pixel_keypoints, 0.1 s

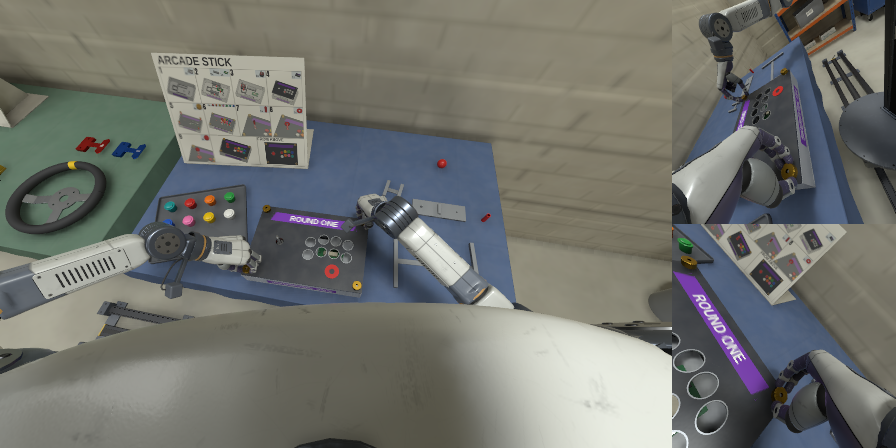R 87 -8 743, -1 47 88, -25 -85 46, 17, tips 16 32 124, 24 64 126, 6 65 125, -10 42 56, -22 41 51. L -250 121 674, -1 47 88, -98 16 -10, 17, tips 16 -32 124, 24 -63 125, 7 -63 125, -10 -41 56, -21 -41 51. Base. Head -3 62. Camera 729, 0 -47 -88

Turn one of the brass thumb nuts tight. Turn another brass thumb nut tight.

R532462500527500505528490496t501509497i499493498m500496498r499500500l500500500 L392539501405562506413564497t500485495i498509497m500509497r500499499l500499500 B500500500
